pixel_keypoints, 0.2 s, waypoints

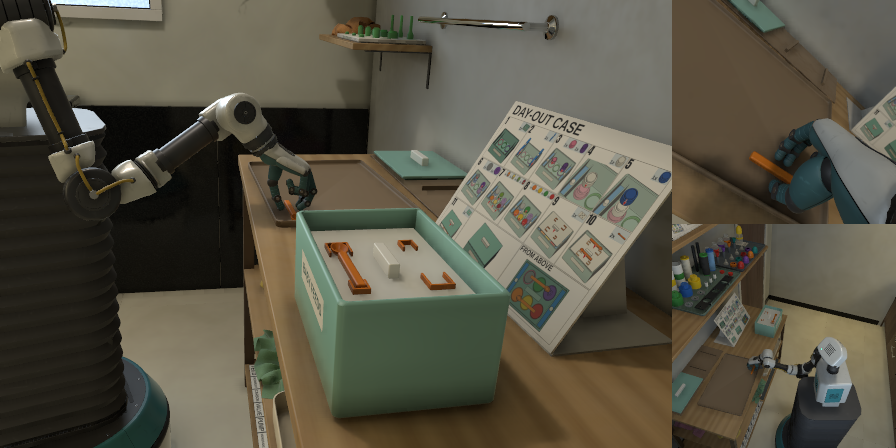R -96 -43 1246, -3 94 35, 97 -6 25, 24, tips 15 27 124, 24 66 125, 7 66 125, -10 40 66, -21 39 59. Base. Camera 1186, 4 -94 -34

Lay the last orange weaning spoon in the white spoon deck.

R454385500446469501462468499t500504500i500495500m500495500l501500499 B500500500
